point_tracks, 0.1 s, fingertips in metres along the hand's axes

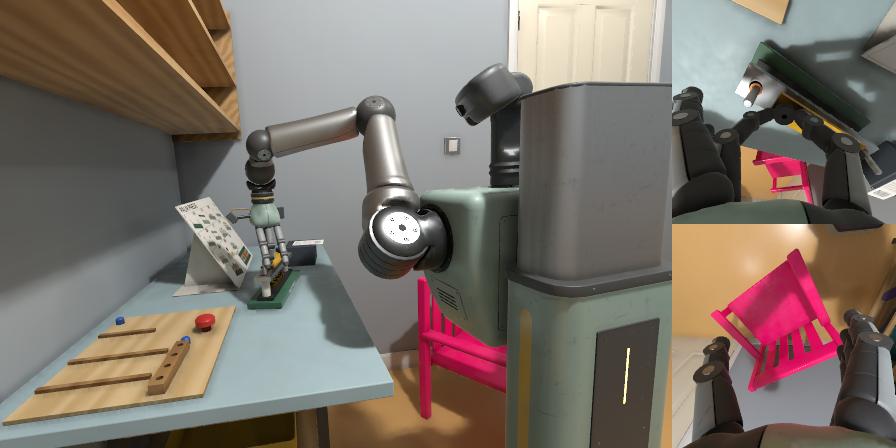R 637 -17 1200, 6 99 15, -96 9 -26, 126, tips 0 -75 145, 23 74 147, 0 74 147, -23 74 147. L -184 89 912, 5 99 15, -43 -11 90, 21, tips 0 21 145, 23 -91 138, 0 -18 147, -23 -91 138. Base. Camera 338, -6 -99 -15
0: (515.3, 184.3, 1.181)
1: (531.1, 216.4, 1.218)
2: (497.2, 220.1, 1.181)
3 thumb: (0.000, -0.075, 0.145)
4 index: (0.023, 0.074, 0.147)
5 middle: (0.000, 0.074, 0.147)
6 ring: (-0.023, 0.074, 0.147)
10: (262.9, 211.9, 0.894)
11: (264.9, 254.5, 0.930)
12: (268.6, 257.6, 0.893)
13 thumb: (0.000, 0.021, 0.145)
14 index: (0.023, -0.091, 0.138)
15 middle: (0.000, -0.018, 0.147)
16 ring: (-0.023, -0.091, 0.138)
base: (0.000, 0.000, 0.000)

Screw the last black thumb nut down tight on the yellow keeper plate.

10: (262.7, 212.1, 0.893)
11: (264.3, 254.7, 0.930)
12: (269.2, 257.7, 0.894)
13 thumb: (0.000, 0.022, 0.145)
14 index: (0.023, -0.089, 0.139)
15 middle: (0.000, -0.019, 0.147)
16 ring: (-0.023, -0.087, 0.140)
